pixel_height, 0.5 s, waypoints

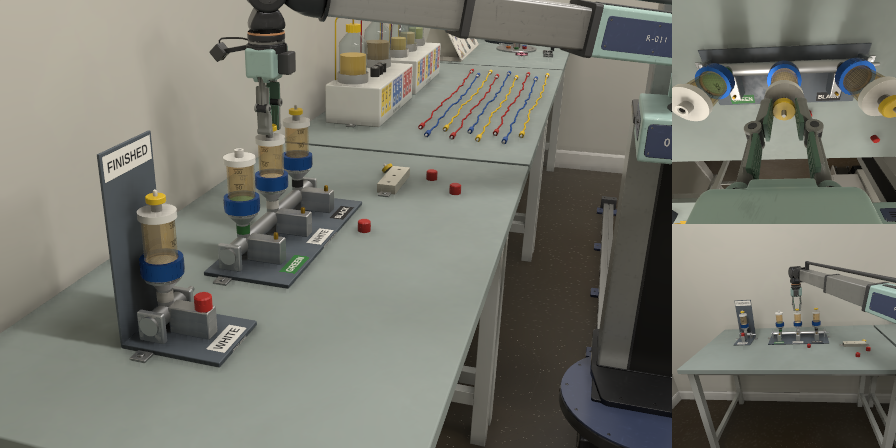R -119 347 1313, 0 100 0, 32 0 95, 26. Base. Camera 560, 0 38 93, 100 0 0

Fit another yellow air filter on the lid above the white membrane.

R268123212500500500513 B500500500
